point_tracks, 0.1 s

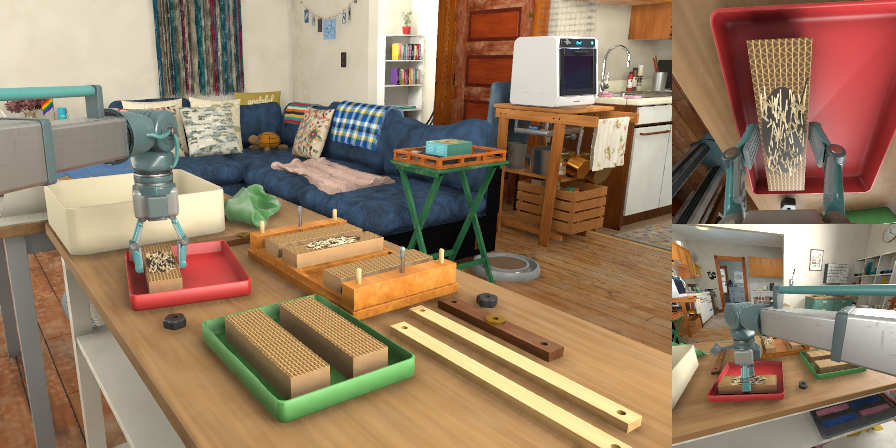R -306 66 1030, 0 96 27, 93 -9 34, 59. Camera 1179, 0 -96 -27
0: (154.1, 193.8, 0.997)
1: (135.9, 263.6, 1.016)
2: (182.7, 258.4, 1.043)

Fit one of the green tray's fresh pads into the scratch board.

0: (155.8, 182.6, 0.988)
1: (137.4, 253.2, 1.007)
2: (184.5, 248.2, 1.033)
